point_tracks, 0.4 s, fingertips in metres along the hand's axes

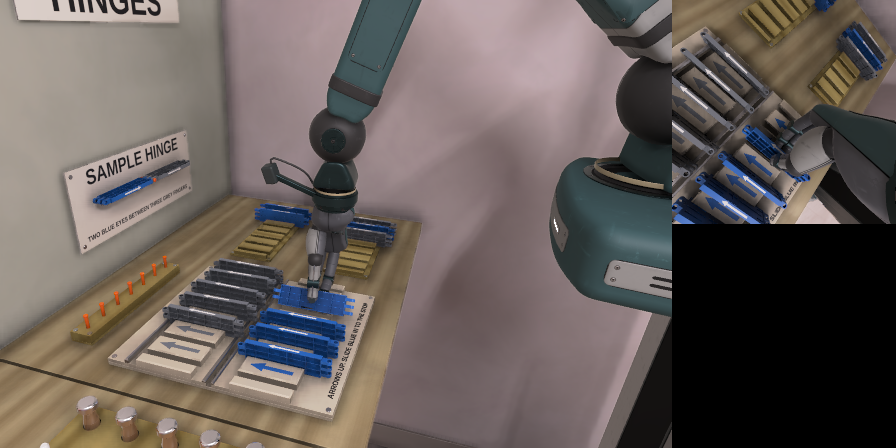R -32 104 667, -19 96 -20, 19 24 95, 4, tips 15 37 124, 24 56 125, 6 56 125. Base. Camera 414, 4 -91 -41
0: (329.6, 215.9, 0.691)
1: (311.9, 292.0, 0.655)
2: (315.6, 293.5, 0.678)
3 thumb: (0.015, 0.037, 0.124)
4 index: (0.024, 0.056, 0.125)
5 middle: (0.006, 0.056, 0.125)
base: (0.000, 0.000, 0.000)

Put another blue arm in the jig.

0: (329.6, 217.1, 0.690)
1: (312.1, 293.6, 0.656)
2: (315.2, 294.8, 0.675)
3 thumb: (0.015, 0.042, 0.123)
4 index: (0.024, 0.055, 0.125)
5 middle: (0.006, 0.052, 0.124)
